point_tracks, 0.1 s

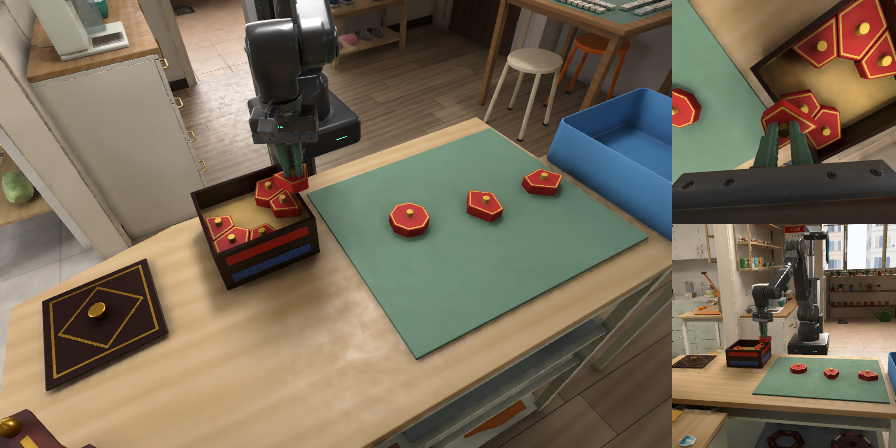R -81 -105 737, 6 69 72, -100 2 7, 12. Base. Camera 616, -6 -69 -72
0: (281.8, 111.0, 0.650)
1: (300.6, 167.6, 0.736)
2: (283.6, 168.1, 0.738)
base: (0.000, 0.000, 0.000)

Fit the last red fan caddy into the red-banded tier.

0: (255.2, 109.2, 0.661)
1: (273.7, 165.3, 0.746)
2: (263.2, 165.6, 0.748)
